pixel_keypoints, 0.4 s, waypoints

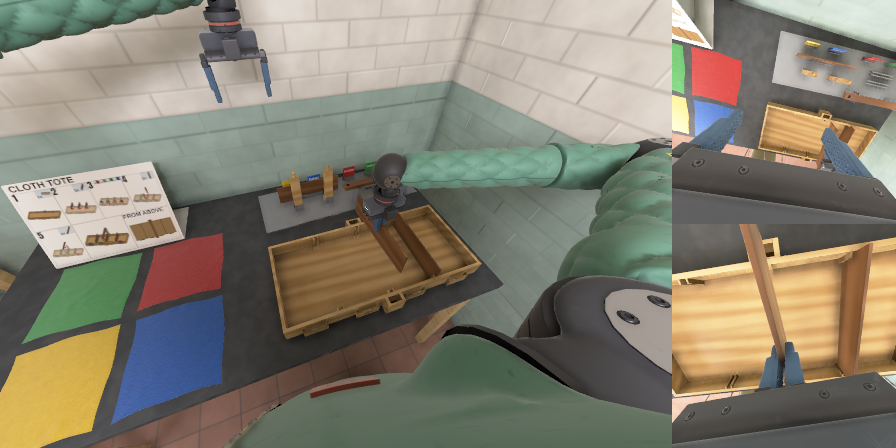R 134 10 703, 0 66 75, 91 -31 27, 5. L -230 -327 561, 0 66 75, 94 -26 23, 110. Base. Head -20 48. Camera 712, 0 -66 -75

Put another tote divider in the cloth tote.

R544487525536526524540524519 L391211501434300501381309501
